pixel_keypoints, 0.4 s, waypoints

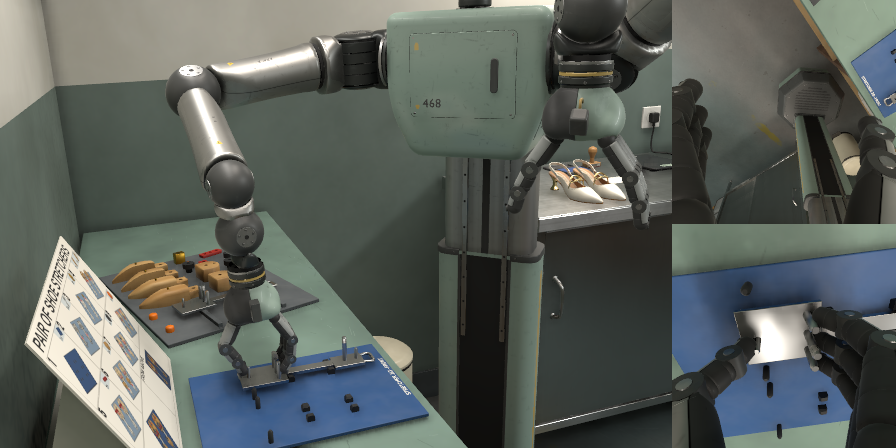R -125 233 1105, 11 95 30, 95 -19 23, 49, tips 0 -33 144, 23 32 147, 0 33 147, -23 33 147. L 297 -22 808, 4 96 29, -89 -9 45, 126, tips 0 76 145, 23 -74 147, 0 -74 147, -23 -74 147. Base. Camera 1429, -4 -96 -29

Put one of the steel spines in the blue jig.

R413613501409715503441703500t500526492i500485497m500484497r500483496 L744326500678465500803480500 B500500500
